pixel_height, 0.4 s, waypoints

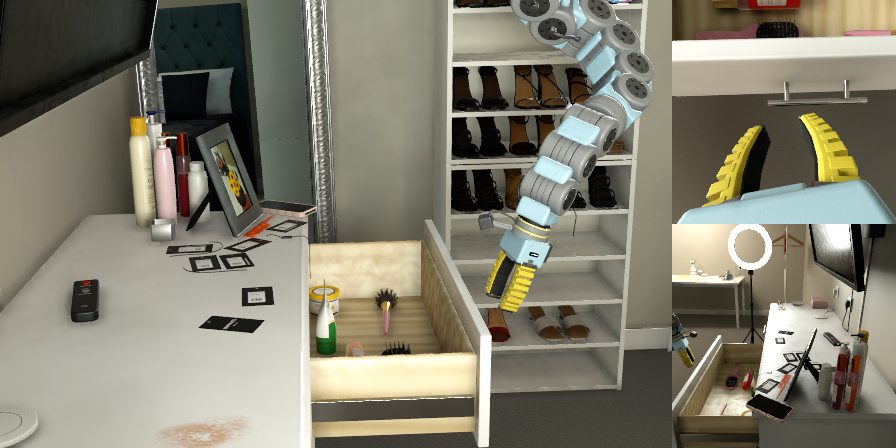R 287 584 1544, -36 93 1, -24 -11 96, 42. Base. Camera 708, -1 27 96, 100 2 0

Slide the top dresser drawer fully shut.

R494317070486524509499 B500500500
